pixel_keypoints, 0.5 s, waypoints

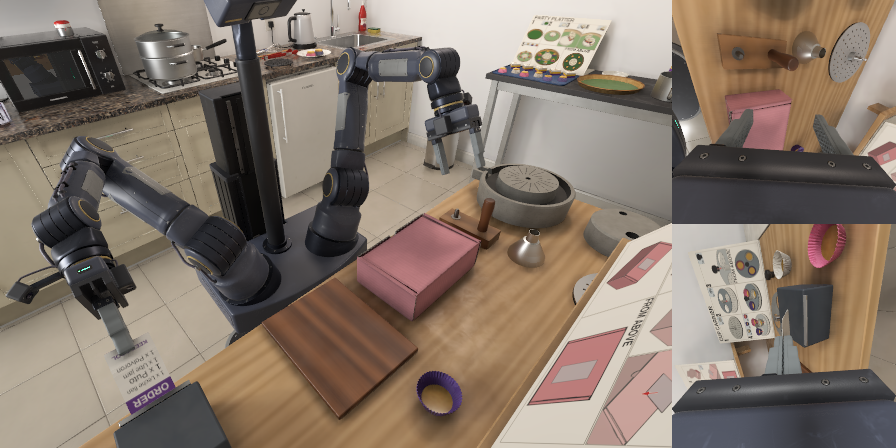R -300 173 510, 57 78 -27, -27 49 83, 0. L 283 -131 806, 27 96 12, 59 -6 -81, 80. Base. Camera 586, -3 -80 -60

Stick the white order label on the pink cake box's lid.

R360520483413607528411611519 L612333500644405500605418500
